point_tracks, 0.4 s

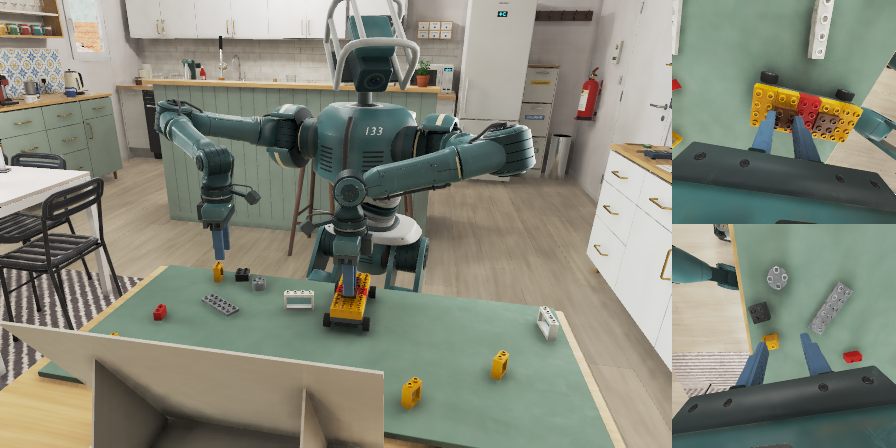R -263 59 1045, -1 93 36, 1 36 -93, 46. L 28 127 925, 1 93 36, 18 -35 92, 25. Base. Camera 546, 1 -93 -36
0: (217.1, 199.1, 1.001)
1: (224.7, 242.7, 1.075)
2: (218.3, 254.4, 1.014)
10: (348.8, 230.6, 0.882)
11: (350.4, 279.8, 0.946)
12: (347.1, 290.2, 0.905)
base: (0.000, 0.000, 0.000)

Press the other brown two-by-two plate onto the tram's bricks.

0: (217.0, 199.0, 1.001)
1: (224.6, 242.7, 1.075)
2: (218.2, 254.4, 1.014)
10: (348.8, 233.3, 0.883)
11: (350.1, 283.5, 0.942)
12: (347.7, 291.4, 0.911)
